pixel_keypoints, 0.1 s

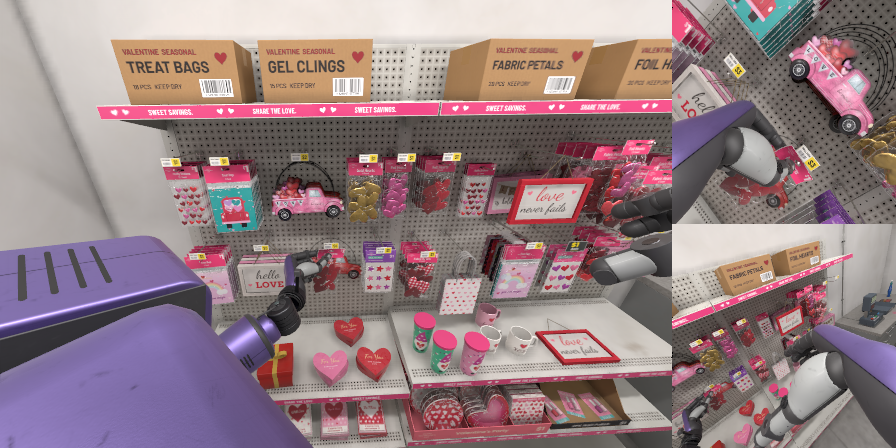R 356 15 319, -49 34 80, 76 -28 59, 168, tips 26 -19 216, 37 182 218, 7 183 219, -22 184 213, -49 181 180. L -48 129 1072, 72 -27 64, 70 31 -65, 0, tips 26 -69 216, 28 -96 218, 11 -78 109, -18 -75 98, -39 -74 89. Camera 1816, -1 -90 -44

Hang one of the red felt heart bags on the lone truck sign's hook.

R913453498781561499797487499t500500500 L465563502489547504486544504t501493498i501506498m500500500r500499499l501500500
